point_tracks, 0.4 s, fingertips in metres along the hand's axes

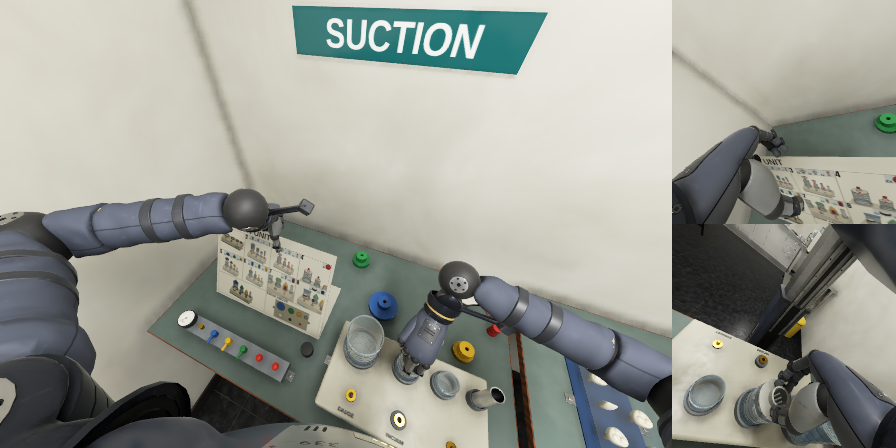R 186 309 517, -1 69 73, -62 57 -54, 22, tips 15 26 124, 25 63 126, 6 63 125, -10 43 56, -22 42 51. L -155 32 600, 0 68 73, 16 72 -68, 64, tips 15 -7 125, 24 -86 125, 6 -86 125, -10 -41 66, -21 -39 60. Base. Camera 1541, 0 -68 -73
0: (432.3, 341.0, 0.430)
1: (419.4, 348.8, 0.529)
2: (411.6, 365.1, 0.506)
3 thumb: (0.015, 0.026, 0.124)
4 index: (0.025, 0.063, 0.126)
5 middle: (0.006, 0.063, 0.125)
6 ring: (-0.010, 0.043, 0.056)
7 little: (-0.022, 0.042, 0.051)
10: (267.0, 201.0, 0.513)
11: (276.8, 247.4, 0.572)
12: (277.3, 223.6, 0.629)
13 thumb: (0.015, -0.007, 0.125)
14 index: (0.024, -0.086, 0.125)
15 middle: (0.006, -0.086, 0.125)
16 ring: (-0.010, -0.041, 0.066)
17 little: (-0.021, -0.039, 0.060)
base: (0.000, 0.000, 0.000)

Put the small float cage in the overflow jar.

0: (430.8, 342.3, 0.438)
1: (417.0, 352.5, 0.532)
2: (412.1, 362.9, 0.517)
3 thumb: (0.018, 0.045, 0.119)
4 index: (0.023, 0.051, 0.122)
5 middle: (0.005, 0.055, 0.122)
6 ring: (-0.010, 0.044, 0.055)
7 little: (-0.021, 0.041, 0.051)
10: (267.0, 201.0, 0.513)
11: (276.8, 247.3, 0.572)
12: (277.2, 223.6, 0.628)
13 thumb: (0.015, -0.007, 0.124)
15 middle: (0.006, -0.087, 0.125)
17 little: (-0.021, -0.039, 0.059)
